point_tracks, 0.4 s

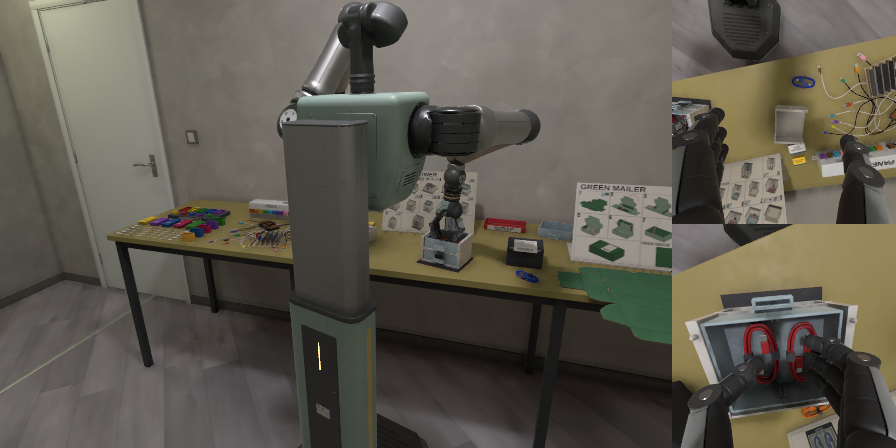R 416 46 1541, -3 92 38, -79 -26 56, 47, tips 0 -32 145, 23 31 147, 0 32 147, -23 32 147. L 25 -198 1573, 4 94 33, -80 -16 57, 126, tips 0 76 145, 23 -74 147, 0 -74 147, -23 -74 147. Base. Camera 659, -4 -95 -32
0: (449.4, 205.4, 1.495)
1: (453.4, 237.6, 1.523)
2: (436.9, 232.8, 1.560)
3: (0.000, -0.032, 0.145)
4: (0.023, 0.031, 0.147)
5: (0.000, 0.032, 0.147)
6: (-0.023, 0.032, 0.147)
10: (340.2, 140.3, 1.534)
11: (326.5, 170.0, 1.615)
12: (357.2, 173.5, 1.531)
13: (0.000, 0.076, 0.145)
14: (0.023, -0.074, 0.147)
15: (0.000, -0.074, 0.147)
16: (-0.023, -0.074, 0.147)
base: (0.000, 0.000, 0.000)

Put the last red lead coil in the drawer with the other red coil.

0: (453.1, 206.0, 1.489)
1: (457.0, 238.4, 1.516)
2: (439.9, 233.4, 1.554)
3: (0.000, -0.034, 0.145)
4: (0.023, 0.032, 0.146)
6: (-0.023, 0.031, 0.147)
10: (340.4, 140.2, 1.534)
11: (326.6, 169.9, 1.615)
12: (357.3, 173.4, 1.531)
